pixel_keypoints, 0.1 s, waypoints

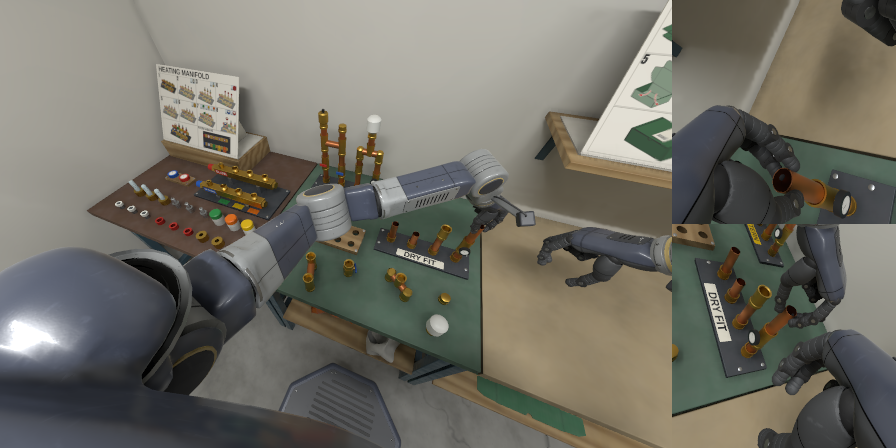R 463 94 465, 0 63 77, -39 -71 58, 39, tips 15 19 124, 24 73 125, 6 73 125, -10 41 65, -22 39 60. L 383 10 599, 1 63 78, -92 32 -24, 14, tips 15 -32 124, 24 -61 125, 6 -62 125, -10 -43 56, -22 -42 51. Base. Head 22 51. Camera 1446, 0 -63 -77

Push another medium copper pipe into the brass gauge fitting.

R777515499734583503709551496t500499500i500500500r500500500l500500500 L667456505638507507643503501t501488497i499504499m500507497r500501500l501500500 B500500500 E497500
